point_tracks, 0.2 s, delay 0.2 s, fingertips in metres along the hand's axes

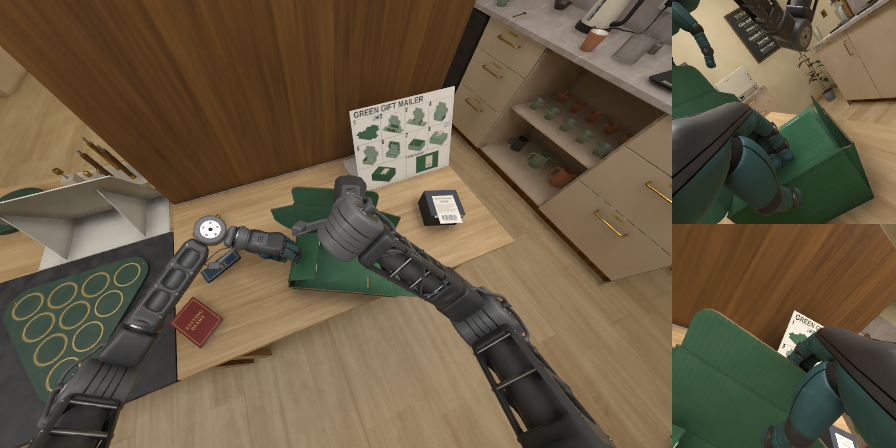R 19 -43 539, 3 26 96, 8 -96 26, 60, tips 15 9 124, 21 84 125, 4 84 125, -12 85 122. L -138 104 668, 41 46 78, -91 17 38, 30, tips 15 -24 125, 24 -69 126, 7 -69 125, -10 -40 66. Base. Head 0 60. Camera 1504, 0 -50 -87
0: (343.5, 183.3, 0.423)
1: (341.7, 220.9, 0.528)
2: (344.2, 189.6, 0.549)
3 thumb: (0.015, 0.009, 0.124)
4 index: (0.021, 0.084, 0.125)
5 middle: (0.004, 0.084, 0.125)
6 ring: (-0.012, 0.085, 0.122)
10: (261.7, 241.7, 0.574)
11: (281.9, 258.7, 0.677)
12: (295.8, 256.8, 0.658)
13 thumb: (0.015, -0.024, 0.125)
14 index: (0.024, -0.069, 0.126)
15 middle: (0.007, -0.069, 0.125)
16 ring: (-0.010, -0.040, 0.066)
base: (0.000, 0.000, 0.000)
head: (0.000, 1.047)

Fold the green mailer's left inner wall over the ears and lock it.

0: (343.3, 183.9, 0.423)
1: (341.7, 221.6, 0.528)
2: (344.1, 190.3, 0.549)
6 ring: (-0.012, 0.084, 0.122)
10: (262.1, 242.5, 0.576)
11: (281.9, 259.5, 0.679)
12: (295.7, 257.6, 0.661)
14 index: (0.024, -0.068, 0.126)
15 middle: (0.006, -0.069, 0.125)
16 ring: (-0.010, -0.039, 0.066)
head: (-0.002, 1.047)
